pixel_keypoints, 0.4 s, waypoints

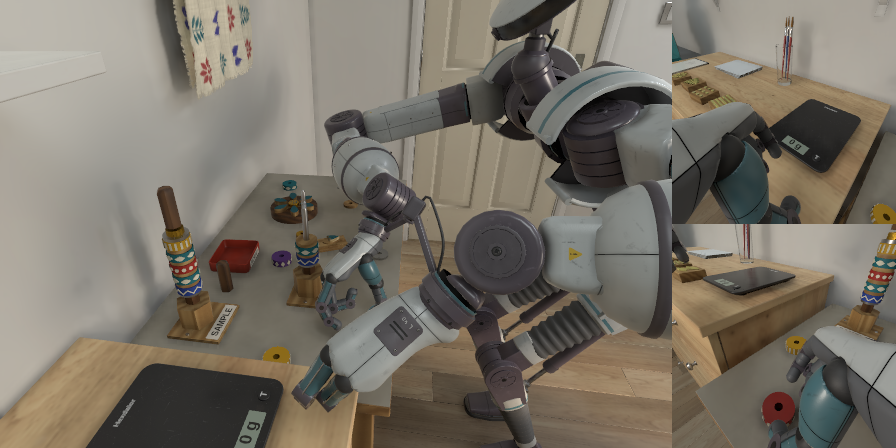R 39 187 791, 17 98 4, -96 17 -23, 36, tips 22 19 142, 23 97 143, 9 54 92. L -2 188 516, -33 58 74, 69 -38 61, 36, tips 23 -19 141, 23 -97 143, 8 -54 93. Camera 605, -2 -86 -50

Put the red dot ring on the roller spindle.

R511582512536666512506677510t500500500i500500500m500500500 L535667501511703498484740504t500500500i500499501m500499500
